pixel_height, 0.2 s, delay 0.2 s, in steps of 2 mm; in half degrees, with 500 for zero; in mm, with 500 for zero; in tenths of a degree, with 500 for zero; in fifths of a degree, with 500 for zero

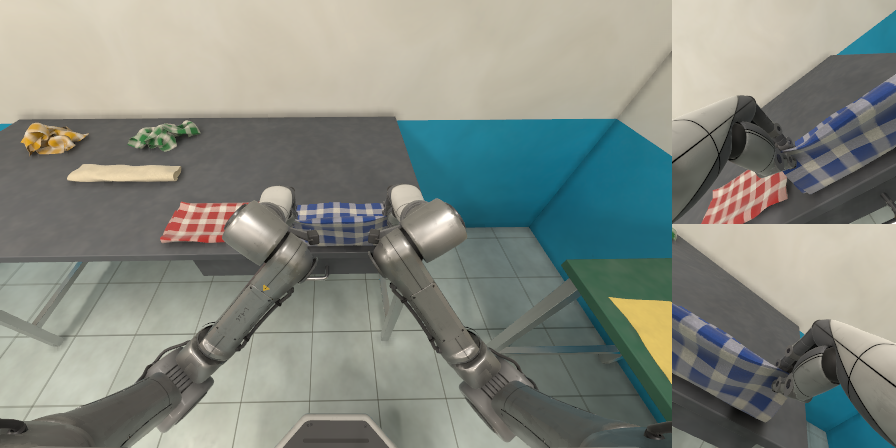R 131 468 438, 0 94 33, -1 -33 94, 0, tips 17 41 135, 27 55 136, 6 58 136, -11 52 132. L -109 469 434, 0 94 33, 1 33 -94, 0, tips 17 -41 135, 26 -55 136, 8 -58 137, -11 -52 132. Base. Head 0 48. Camera 1386, 0 75 67, 100 0 0

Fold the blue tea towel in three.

R390214461494500500500t503524490i494487494m500491496r500499500 L289215460494499500500t503474489i496516494m498511494r500500500 B500500500 E499500
